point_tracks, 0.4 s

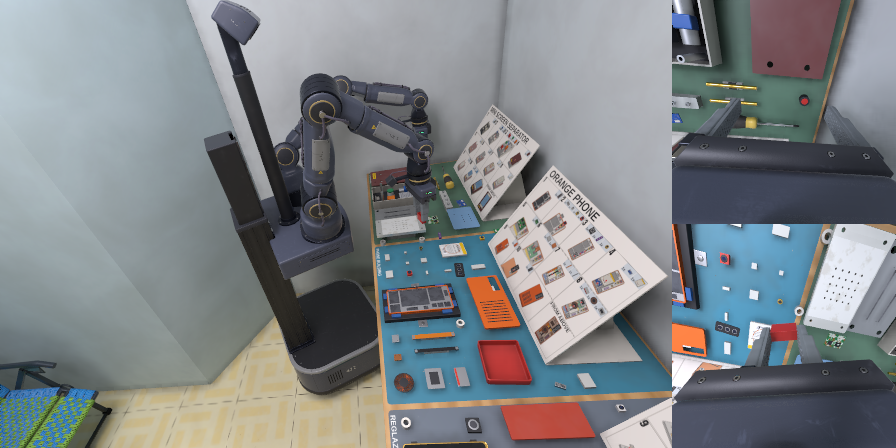R 270 -32 1045, 19 80 57, -26 -52 82, 33. L 370 -320 1445, 19 80 58, 4 -59 81, 110. Base. Camera 766, -19 -80 -57
0: (418.6, 179.6, 0.977)
1: (424.4, 217.0, 1.024)
2: (416.5, 208.8, 1.067)
10: (418.5, 123.2, 1.376)
11: (417.2, 143.9, 1.498)
12: (422.2, 156.3, 1.393)
base: (0.000, 0.000, 0.000)

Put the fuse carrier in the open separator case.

0: (401.1, 165.8, 1.071)
1: (404.6, 198.4, 1.132)
2: (402.6, 195.5, 1.148)
10: (418.5, 123.2, 1.376)
11: (417.2, 144.0, 1.498)
12: (422.1, 156.2, 1.393)
